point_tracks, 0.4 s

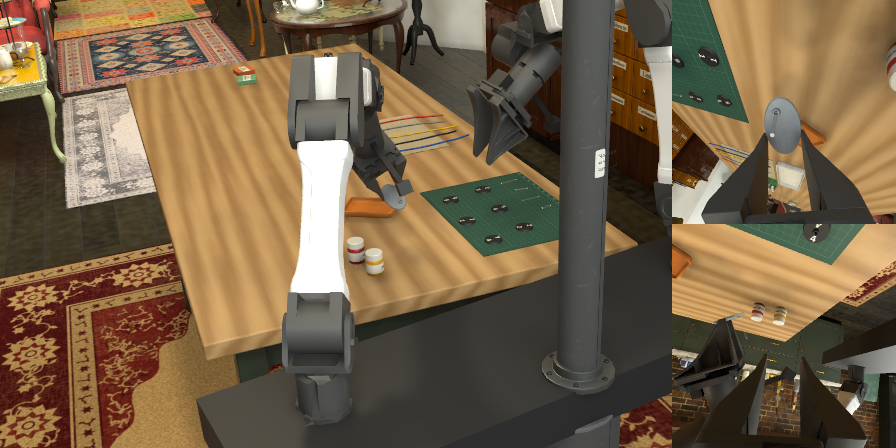R 251 -117 1494, -65 76 2, 48 44 -76, 33. L 94 -60 1563, 19 48 85, -83 54 -12, 33. Camera 1526, -9 -90 -43
0: (531.1, 99.2, 1.491)
1: (474.9, 147.7, 1.514)
2: (494.0, 159.5, 1.474)
10: (378.5, 151.1, 1.461)
11: (376.2, 196.9, 1.560)
12: (400.8, 180.8, 1.566)

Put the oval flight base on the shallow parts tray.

0: (531.4, 98.5, 1.491)
1: (474.7, 146.7, 1.515)
2: (494.9, 159.2, 1.472)
10: (380.3, 152.4, 1.502)
11: (369.3, 186.8, 1.611)
12: (393.9, 177.6, 1.615)
